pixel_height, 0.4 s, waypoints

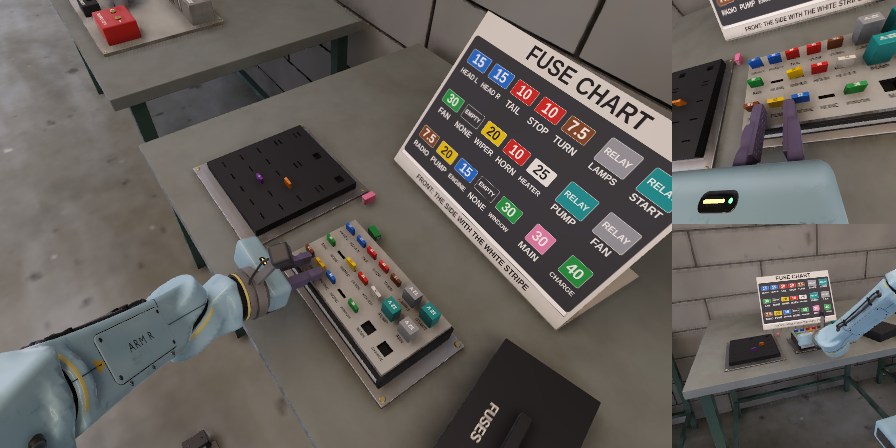R -26 530 341, 79 30 54, 56 2 -83, 20. Base. Camera 585, 1 78 63, 100 -2 0

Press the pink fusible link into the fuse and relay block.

R310269061500500499498 B500500500
